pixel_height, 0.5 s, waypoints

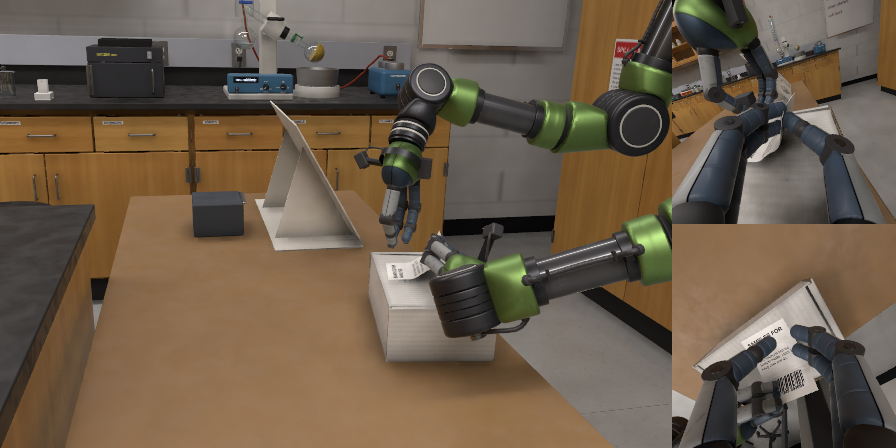R 107 328 1027, -3 100 1, 45 0 90, 16, tips 0 -17 145, 12 15 147, -12 16 146. L 173 332 970, -24 -5 97, 90 37 24, 0, tips 0 5 144, 12 -6 145, -12 -6 146. Base. Camera 464, 1 29 96, 100 -3 0

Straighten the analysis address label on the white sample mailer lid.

R395234135500500500501t500500500i500500499m500500500 L445248132500497501500t500479488i500521488m500522488 B500500500
